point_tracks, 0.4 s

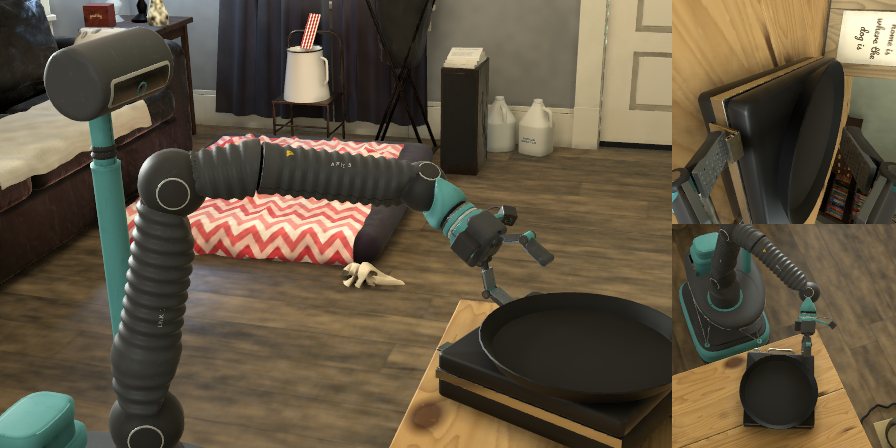R 291 94 1436, 66 66 -36, 35 -69 -63, 96. Camera 712, -3 -93 -37
0: (473.0, 232.9, 1.479)
1: (512.6, 311.2, 1.473)
2: (549.8, 260.2, 1.400)

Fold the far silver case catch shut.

0: (437.0, 208.3, 1.513)
1: (475.8, 284.7, 1.506)
2: (510.2, 233.5, 1.433)
